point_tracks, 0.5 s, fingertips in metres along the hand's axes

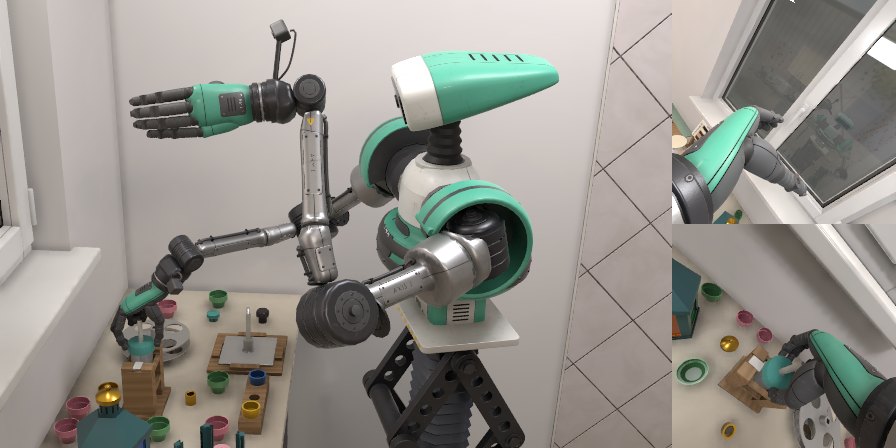R -415 250 1851, -2 93 38, -99 3 -12, 49, tips 15 14 124, 24 78 125, 6 77 125, -10 41 58, -21 39 53. L -260 -186 1333, -83 0 55, 54 -20 82, 96, tips 15 12 123, 21 -106 124, 4 -106 125, -13 -107 122, -28 -104 102. Base. Camera 1108, 3 -92 -38
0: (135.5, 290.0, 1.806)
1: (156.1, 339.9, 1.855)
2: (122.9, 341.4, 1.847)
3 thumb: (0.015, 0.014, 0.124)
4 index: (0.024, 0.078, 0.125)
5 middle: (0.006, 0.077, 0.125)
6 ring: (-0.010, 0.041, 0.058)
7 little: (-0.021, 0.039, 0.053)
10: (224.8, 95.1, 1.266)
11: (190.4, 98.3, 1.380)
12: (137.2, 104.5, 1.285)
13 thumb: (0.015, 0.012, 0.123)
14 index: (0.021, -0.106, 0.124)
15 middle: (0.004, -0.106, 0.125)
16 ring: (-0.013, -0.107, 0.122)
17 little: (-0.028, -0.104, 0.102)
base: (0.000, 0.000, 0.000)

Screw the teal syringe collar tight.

0: (136.1, 289.2, 1.806)
1: (145.6, 345.0, 1.833)
2: (134.8, 334.3, 1.873)
3 thumb: (0.016, 0.032, 0.121)
4 index: (0.023, 0.070, 0.124)
5 middle: (0.006, 0.069, 0.123)
6 ring: (-0.010, 0.042, 0.056)
7 little: (-0.021, 0.040, 0.052)
10: (224.8, 95.1, 1.266)
11: (190.5, 98.3, 1.380)
12: (137.3, 104.5, 1.285)
